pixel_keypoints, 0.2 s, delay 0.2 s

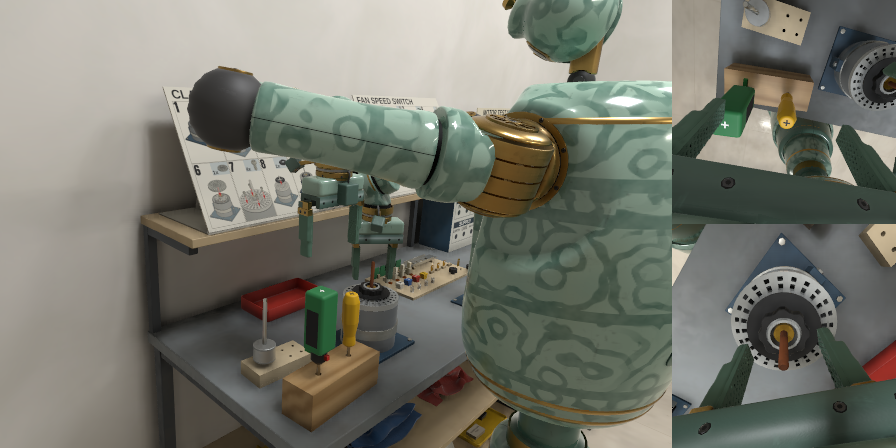R 79 107 1044, -5 97 26, -98 0 -18, 64. L -9 34 859, -5 96 26, 69 -16 71, 110. Base. Camera 548, 5 -96 -27

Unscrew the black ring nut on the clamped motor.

R538510507553588507515589507 L497428500 B500500500
